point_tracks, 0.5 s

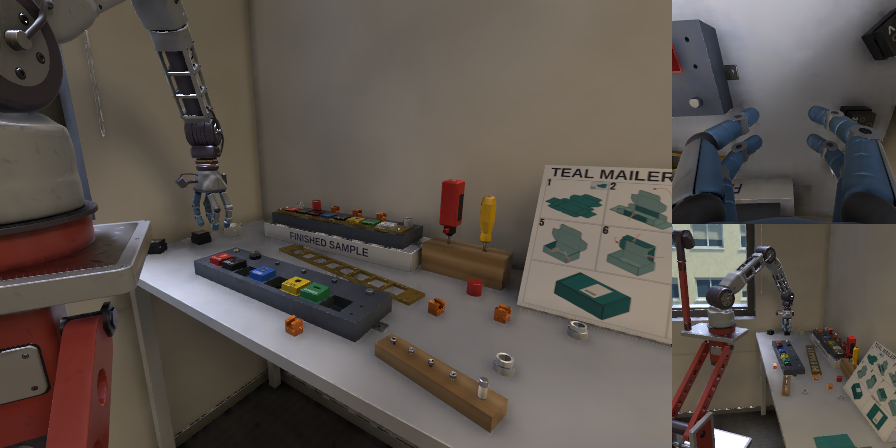R -354 -5 948, 1 97 25, -79 -15 60, 54, tips 18 -35 147, 18 35 147, -18 35 146, -18 -35 147. Camera 324, -1 -97 -25
0: (208.0, 179.6, 0.918)
1: (219.9, 223.0, 0.925)
2: (205.5, 219.3, 0.970)
3: (0.018, -0.035, 0.147)
4: (0.018, 0.035, 0.147)
5: (-0.018, 0.035, 0.146)
6: (-0.018, -0.035, 0.147)

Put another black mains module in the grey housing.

0: (194.9, 181.0, 1.008)
1: (205.8, 220.6, 1.017)
2: (193.2, 217.2, 1.061)
3: (0.018, -0.036, 0.147)
5: (-0.018, 0.036, 0.147)
